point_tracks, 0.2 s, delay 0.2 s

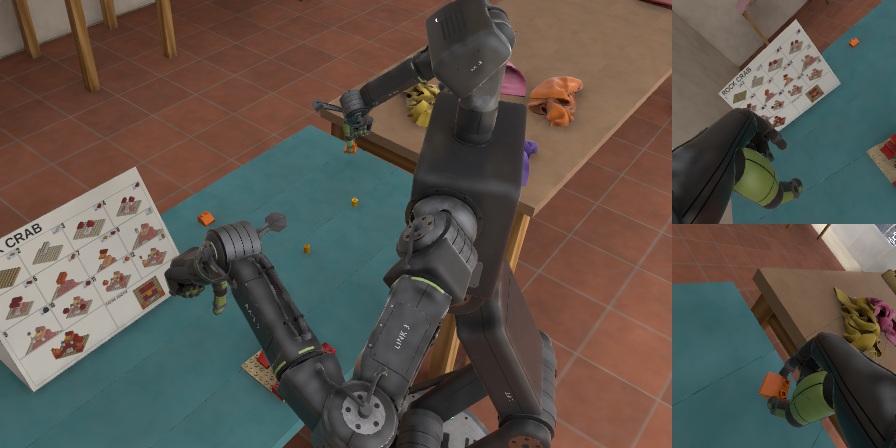R 44 -233 1953, -4 75 66, 18 -64 75, 14, tips 15 27 125, 15 67 125, 7 44 66, -10 40 58, -21 40 53. L -216 124 1115, -3 75 66, 74 46 -49, 25, tips 14 -19 124, 15 -75 125, 6 -43 74, -10 -40 66, -21 -39 60. Base. Camera 1164, 4 -76 -65
0: (352.5, 107.6, 1.874)
1: (349.3, 146.5, 1.940)
2: (351.2, 140.1, 1.966)
3: (0.015, 0.027, 0.125)
4: (0.015, 0.067, 0.125)
5: (0.007, 0.044, 0.066)
6: (-0.010, 0.040, 0.058)
7: (-0.021, 0.040, 0.053)
10: (197.8, 244.6, 1.036)
11: (213.9, 304.4, 1.104)
12: (196.4, 290.3, 1.126)
13: (0.014, -0.019, 0.124)
14: (0.015, -0.075, 0.125)
15: (0.006, -0.043, 0.074)
16: (-0.010, -0.040, 0.066)
17: (-0.021, -0.039, 0.060)
base: (0.000, 0.000, 0.000)

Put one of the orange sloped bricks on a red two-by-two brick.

0: (352.3, 106.0, 1.872)
1: (349.5, 143.8, 1.943)
2: (350.6, 139.9, 1.958)
3: (0.016, 0.044, 0.120)
4: (0.018, 0.050, 0.121)
5: (0.007, 0.045, 0.063)
6: (-0.011, 0.042, 0.056)
7: (-0.021, 0.041, 0.051)
10: (197.5, 244.6, 1.037)
11: (213.6, 304.3, 1.105)
12: (196.2, 290.4, 1.127)
13: (0.015, -0.019, 0.124)
14: (0.015, -0.074, 0.125)
15: (0.006, -0.044, 0.074)
17: (-0.021, -0.039, 0.059)
